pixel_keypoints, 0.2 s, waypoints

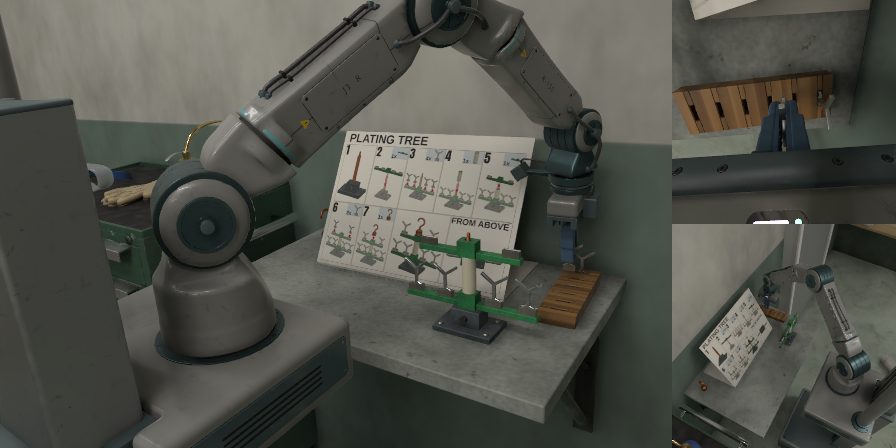R 407 52 1003, 13 91 39, 55 -40 73, 4. Base. Camera 477, -8 -95 -32

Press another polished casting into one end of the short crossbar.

R705426481703528483706521479 B500500500
